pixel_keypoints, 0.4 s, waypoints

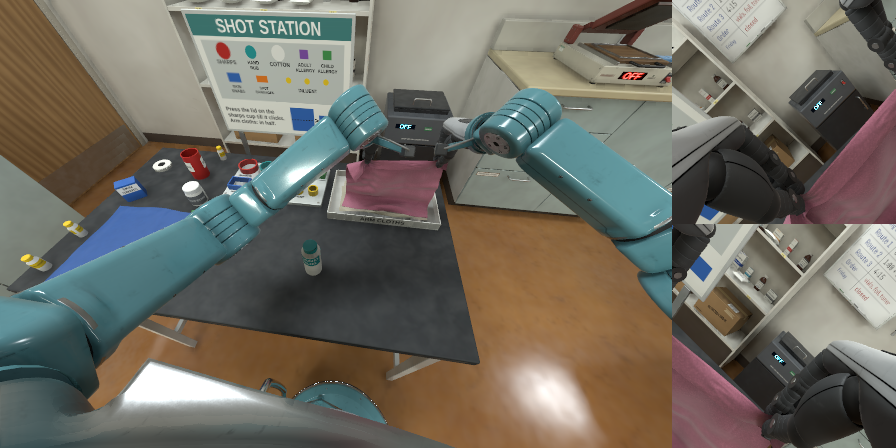R 247 -155 533, 2 41 91, 6 -91 40, 0, tips 15 37 126, 21 50 126, 5 50 127. L 80 -166 547, 6 41 91, -21 90 -39, 0, tips 14 -38 126, 22 -49 125, 6 -48 125. Base. Camera 506, 0 -63 -78

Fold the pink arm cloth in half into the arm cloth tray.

R634316451607395457605381464t505539480i497476487m500484491 L538313451532388459533378460t505461480i496525487m499510494 B500500500
